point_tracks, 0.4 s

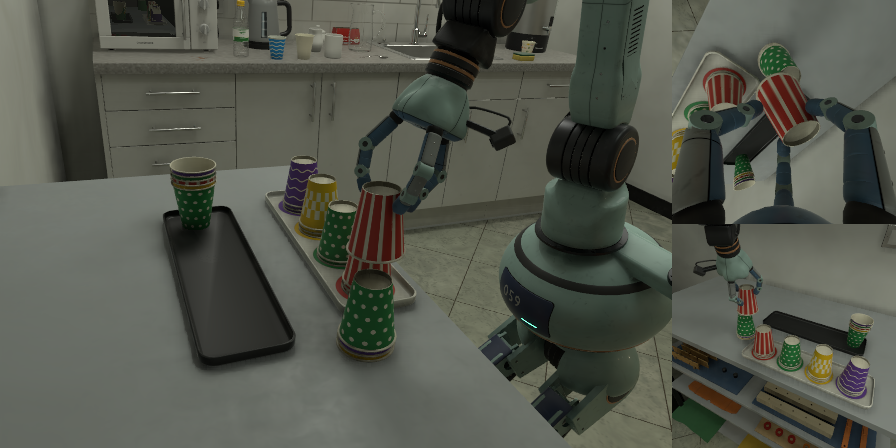R 72 -36 668, -40 90 18, -71 -18 -68, 56, tips 0 -35 146, 32 18 147, -31 17 147. Base. Camera 1306, 7 -89 -44
0: (434.6, 104.1, 0.647)
1: (411.2, 200.8, 0.694)
2: (372.5, 187.6, 0.643)
3: (0.000, -0.035, 0.146)
4: (0.032, 0.018, 0.147)
5: (-0.031, 0.017, 0.147)
base: (0.000, 0.000, 0.000)

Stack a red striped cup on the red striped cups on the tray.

0: (429.8, 94.3, 0.722)
1: (405.2, 180.4, 0.766)
2: (374.9, 168.8, 0.729)
4: (0.026, 0.017, 0.146)
5: (-0.027, 0.017, 0.147)
